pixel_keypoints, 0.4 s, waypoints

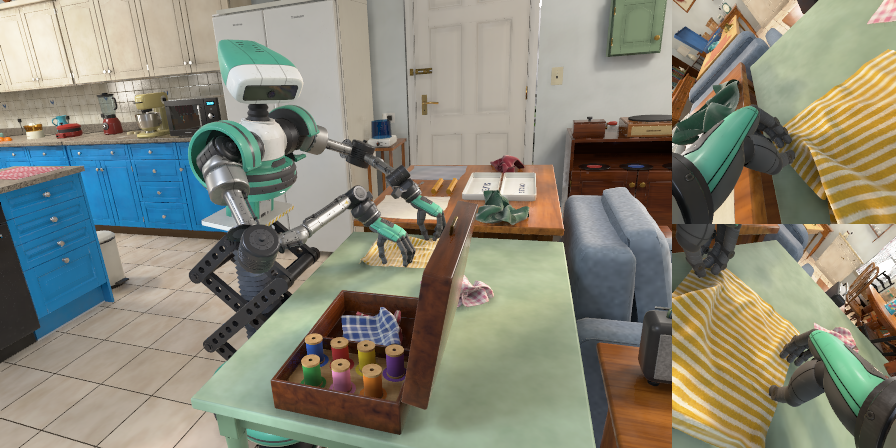R 173 104 1366, 10 95 31, 96 0 -28, 48, tips 15 16 125, 21 78 125, 4 79 125, -12 79 122, -28 81 110. L 309 41 1520, 9 94 32, -93 -3 37, 10, tips 16 -34 124, 21 -59 125, 4 -60 125, -12 -55 121, -27 -56 109. Base. Camera 564, -9 -94 -32

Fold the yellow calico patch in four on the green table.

R556496501546553502571554500t501499500m500500500r500500500l500500500 L592460499588512500599513497t499501500i500499500m500499500r500498500l499498500 B500500500
